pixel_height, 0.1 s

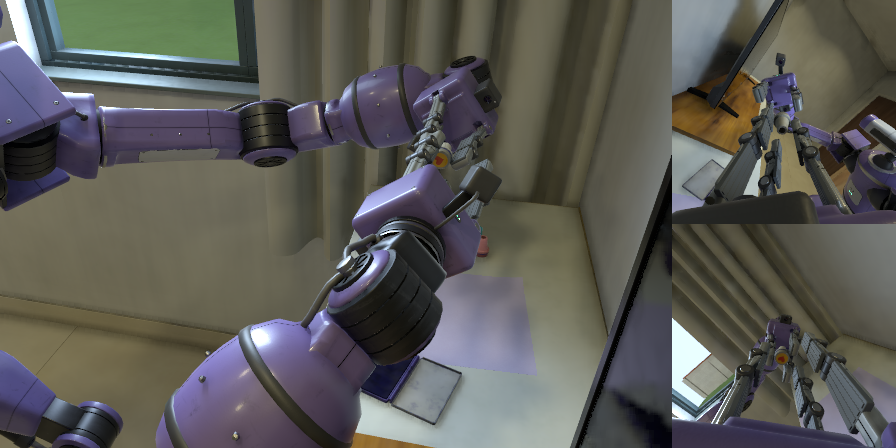R 121 301 578, 34 0 94, 58 79 -21, 42. L 119 316 635, -34 0 -94, -58 -79 21, 23. Camera 608, 0 55 84, 100 0 0

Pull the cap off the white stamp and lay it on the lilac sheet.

R446161307500500500494 L435153291500500500494
